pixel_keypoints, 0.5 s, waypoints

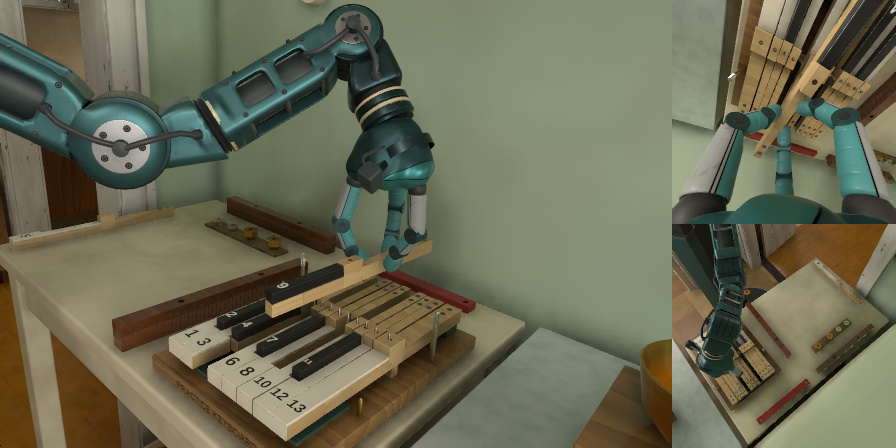R 57 36 603, -3 93 37, -66 -30 69, 23, tips 0 -11 154, 21 12 152, -21 12 153. Base. Camera 358, 6 -94 -33

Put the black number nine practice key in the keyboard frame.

R548425520552575523533565502t500516492i498499499m502500499 B500500500
